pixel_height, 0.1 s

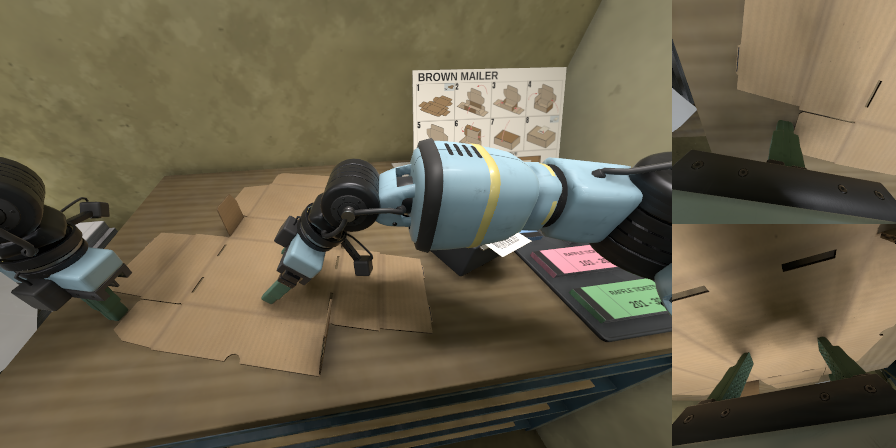R -98 335 272, -57 82 8, -14 0 -99, 90. L -341 341 201, 0 100 1, 99 0 -13, 0. Base. Head -1 40. Camera 353, 0 64 77, 100 0 0

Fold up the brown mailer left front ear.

R281276002499500498501 L117309014499500497501 B500500500 E500499
